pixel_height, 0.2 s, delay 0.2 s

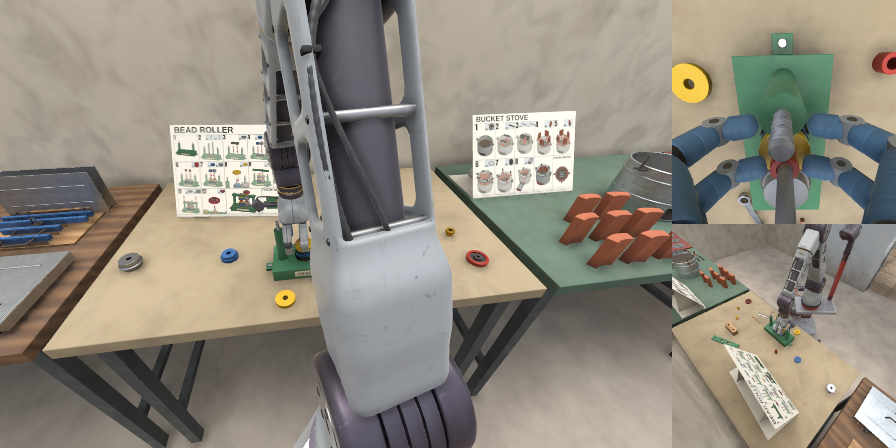R -99 451 517, 0 100 0, -14 0 99, 36, tips 19 -26 131, 18 26 131, -18 22 129, -18 -22 128. Head -56 37. Camera 530, 0 60 80, 100 0 0

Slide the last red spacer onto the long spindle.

R296240085t500500500i500500500m500503502r500496502 E501500
